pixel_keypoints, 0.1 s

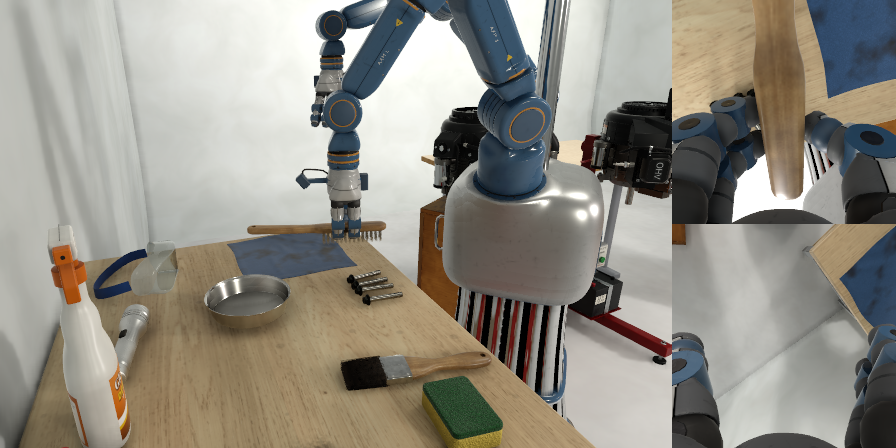R -8 -285 1268, 2 94 35, -43 32 -84, 115, tips 0 -72 116, 15 70 117, -15 70 117. L 16 1 939, 2 94 35, -6 -35 93, 24, tips 0 23 115, 15 -23 117, -15 -23 117. Camera 450, -2 -94 -35

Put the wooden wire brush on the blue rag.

R495266500 L489408547491490537491498553t500487493i500511495m500511495
